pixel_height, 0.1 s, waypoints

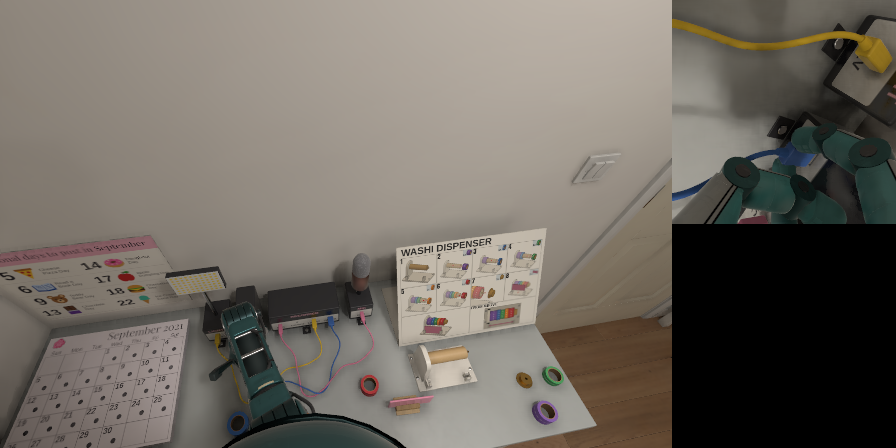R -235 873 367, -19 85 49, -17 -52 84, 24, tips 0 29 106, 14 8 152, -14 8 151. Base. Camera 913, 0 73 68, 100 0 0

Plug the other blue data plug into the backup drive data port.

R249334043500501500485t500500500i480489488m520488488 B500500500
